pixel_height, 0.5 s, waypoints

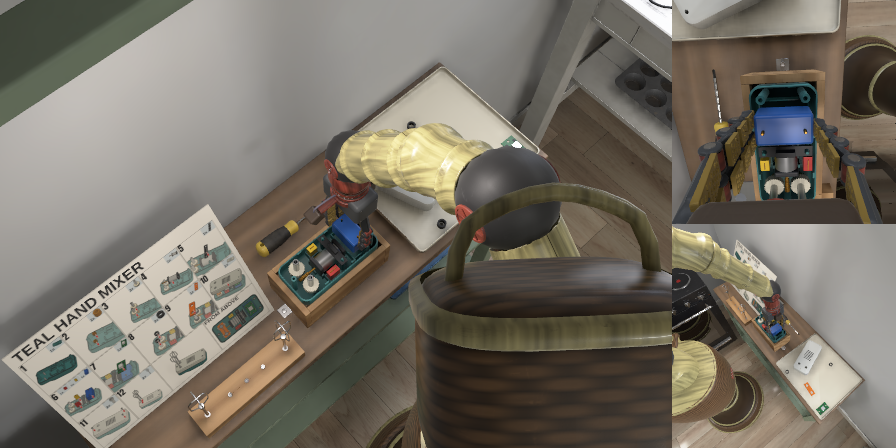R 17 1287 572, 0 100 0, 66 0 -75, 65. Base. Camera 1439, -1 91 41, 100 1 0

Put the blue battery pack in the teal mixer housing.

R349229148501500500492 B500500500
